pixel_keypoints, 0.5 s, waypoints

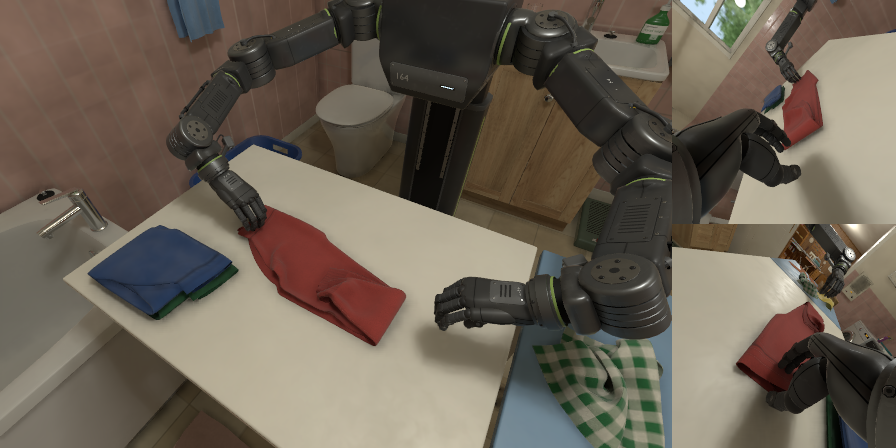R -184 -14 751, 9 73 67, 82 32 -46, 34, tips 13 16 104, 18 62 105, 4 63 105, -11 63 103, -23 65 91. L 181 137 512, -26 63 73, 90 44 -6, 26, tips 12 -19 105, 18 -58 105, 3 -59 105, -11 -59 102, -23 -61 91. Base. Camera 540, -2 -71 -71

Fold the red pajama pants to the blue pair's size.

R401425506408486505425498505t500500500i500500500m500500500r500500500l500500500 L669572500t500500500i500499500m500500500l500501500 B500500500
